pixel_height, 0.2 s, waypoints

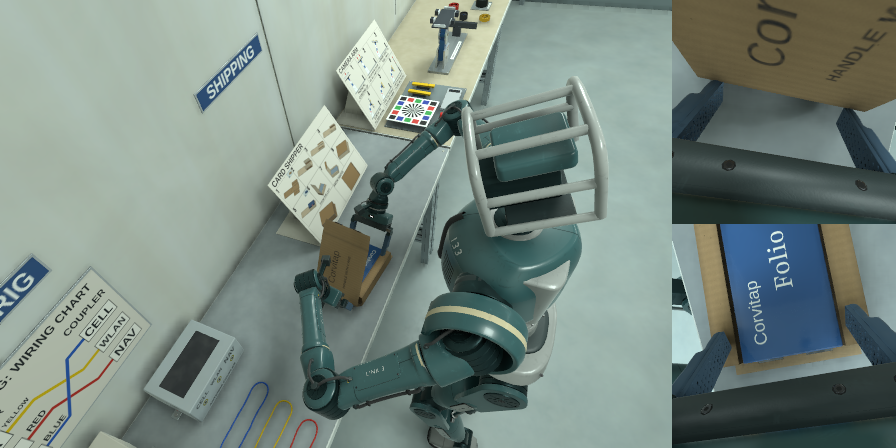R -37 1107 802, -30 82 -49, -85 0 52, 110. L -149 1122 623, 18 94 29, 85 0 -53, 109. Base. Camera 1168, -10 77 63, 99 12 0

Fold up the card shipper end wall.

R366246053501500500499 L336293043509501494501 B500500500
